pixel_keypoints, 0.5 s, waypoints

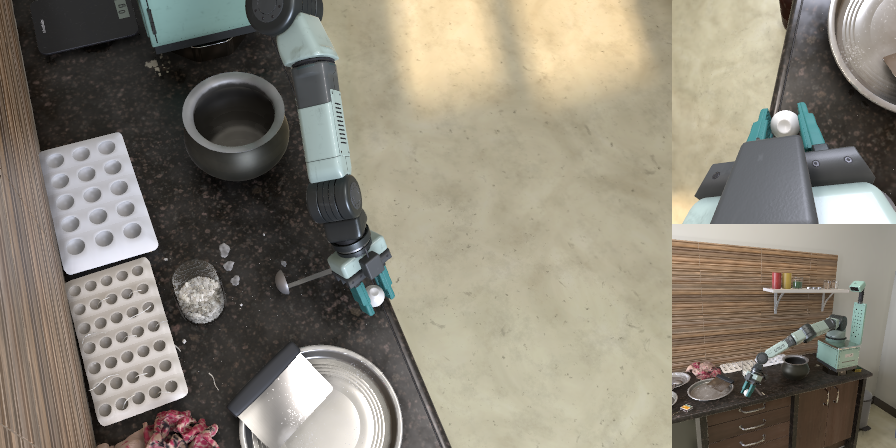R 73 134 1265, 34 78 53, -76 56 -34, 39. Camera 1204, 4 -49 -87

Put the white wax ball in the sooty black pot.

R494472438523539450502564451
